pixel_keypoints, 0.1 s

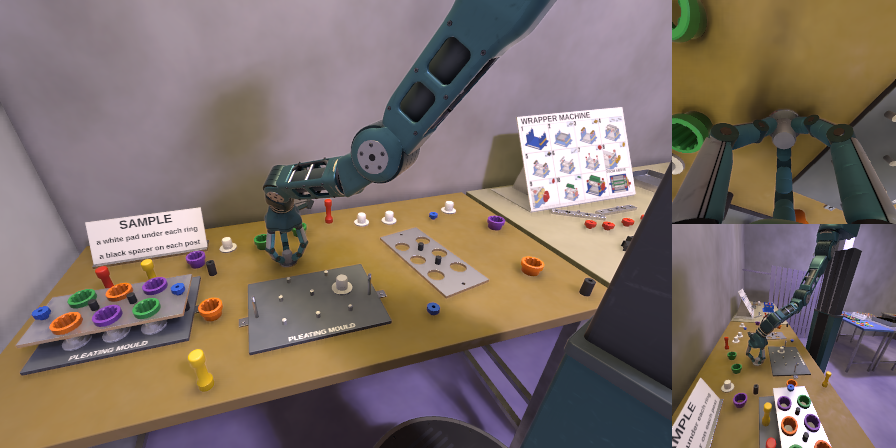R -130 83 855, 3 87 49, 28 46 -84, 21, tips 0 -18 152, 16 9 152, -17 10 152. Base. Camera 511, -3 -87 -49

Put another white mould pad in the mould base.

R446481485451536479452544493t500515492i480488488m521487487 B500500500
